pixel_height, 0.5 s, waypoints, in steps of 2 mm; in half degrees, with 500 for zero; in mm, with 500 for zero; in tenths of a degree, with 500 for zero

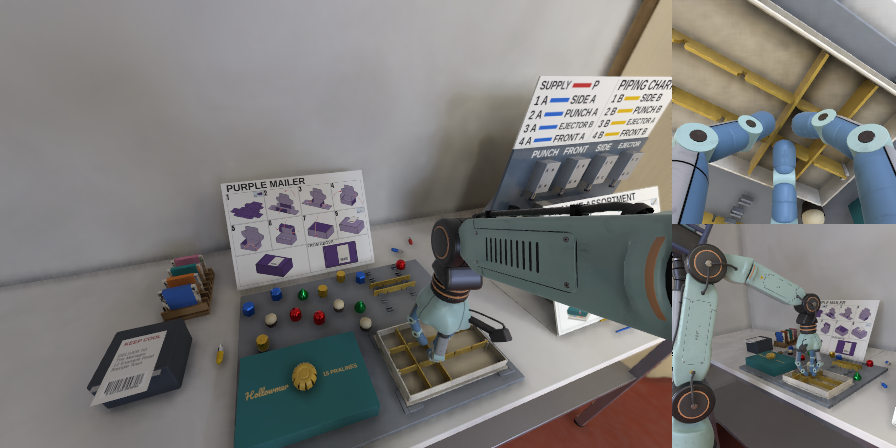R 192 455 292, 0 100 -1, -96 0 -29, 15, tips 0 -16 147, 13 8 146, -13 8 146. Base. Camera 1367, 0 51 86, 100 0 0

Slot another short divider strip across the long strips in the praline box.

R430340459500501500503t500497500i503502501m496502501 B500500500
